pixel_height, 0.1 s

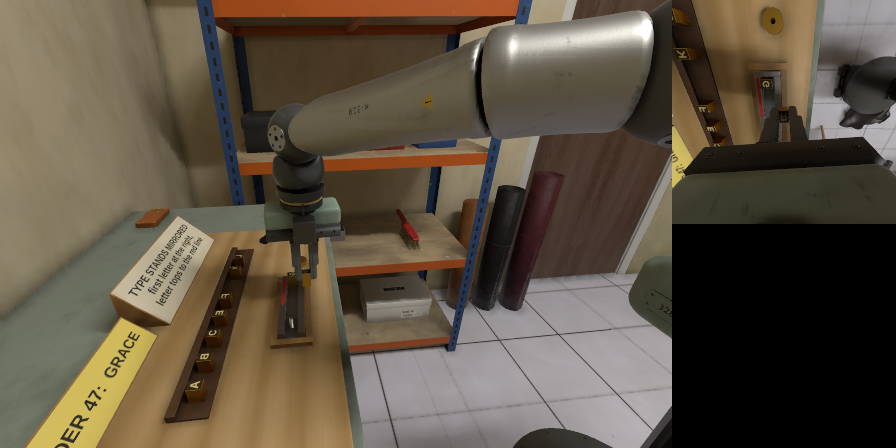R -56 296 422, -1 100 0, 98 1 18, 13. Camera 376, -1 44 90, 100 2 0

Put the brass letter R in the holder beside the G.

R301269080502552493496
